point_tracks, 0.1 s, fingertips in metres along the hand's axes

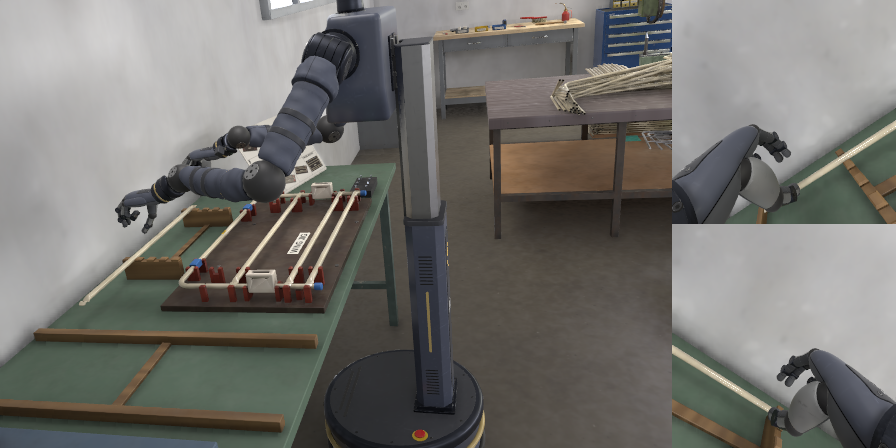R -469 -144 1982, -31 84 44, -93 -37 5, 38, tips 15 20 125, 24 73 126, 6 73 125, -10 41 66, -21 40 59. L -547 3 1639, -31 84 44, 93 37 -6, 38, tips 15 -20 125, 23 -73 126, 7 -73 125, -10 -40 66, -21 -39 60. Base. Camera 1562, -11 -92 -37
0: (200.9, 146.8, 1.930)
1: (201.2, 182.7, 1.980)
2: (185.1, 176.3, 1.984)
3 thumb: (0.015, 0.020, 0.125)
4 index: (0.024, 0.073, 0.126)
5 middle: (0.006, 0.073, 0.125)
6 ring: (-0.010, 0.041, 0.066)
7 little: (-0.021, 0.040, 0.059)
10: (142.4, 185.8, 1.587)
11: (144.6, 228.0, 1.638)
12: (125.3, 220.2, 1.641)
13 thumb: (0.015, -0.020, 0.125)
14 index: (0.023, -0.073, 0.126)
15 middle: (0.007, -0.073, 0.125)
16 ring: (-0.010, -0.040, 0.066)
17 little: (-0.021, -0.039, 0.060)
base: (0.000, 0.000, 0.000)

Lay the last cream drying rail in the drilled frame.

0: (202.2, 154.0, 1.939)
1: (202.6, 189.6, 1.989)
2: (186.5, 183.2, 1.993)
3 thumb: (0.015, 0.020, 0.124)
4 index: (0.024, 0.073, 0.125)
7 little: (-0.022, 0.040, 0.058)
10: (144.4, 194.4, 1.596)
11: (146.5, 236.1, 1.647)
12: (127.3, 228.3, 1.650)
14 index: (0.024, -0.073, 0.126)
15 middle: (0.007, -0.074, 0.125)
16 ring: (-0.010, -0.040, 0.065)
